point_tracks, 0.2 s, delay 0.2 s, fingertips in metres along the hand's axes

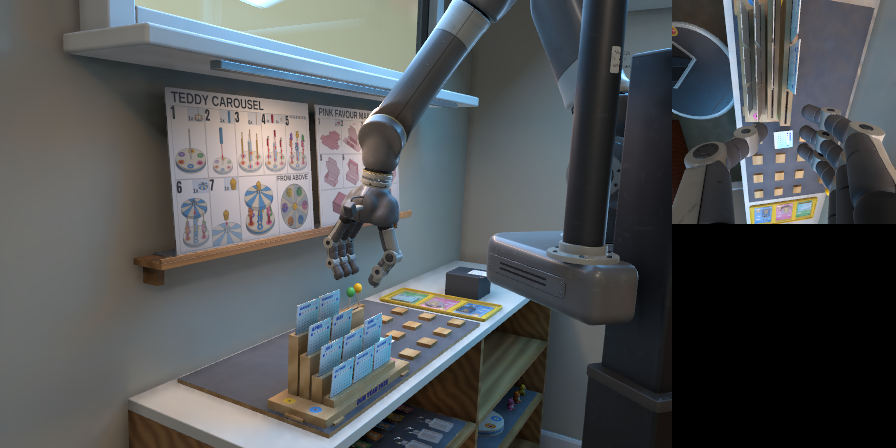R 50 94 1142, -16 96 23, -82 -25 51, 43, tips 0 -34 176, 30 31 178, 0 32 178, -30 31 178. Base. Camera 478, 3 -99 -14
0: (369.8, 212.2, 1.115)
1: (372.9, 274.4, 1.126)
2: (346.7, 265.1, 1.158)
3 thumb: (0.000, -0.034, 0.176)
4 index: (0.030, 0.031, 0.178)
5 middle: (0.000, 0.032, 0.178)
6 ring: (-0.030, 0.031, 0.178)
base: (0.000, 0.000, 0.000)

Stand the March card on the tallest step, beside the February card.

0: (382.6, 232.1, 1.195)
1: (388.0, 290.9, 1.203)
2: (358.5, 280.2, 1.242)
3 thumb: (0.000, -0.041, 0.175)
4 index: (0.030, 0.038, 0.178)
5 middle: (0.000, 0.038, 0.178)
6 ring: (-0.030, 0.038, 0.178)
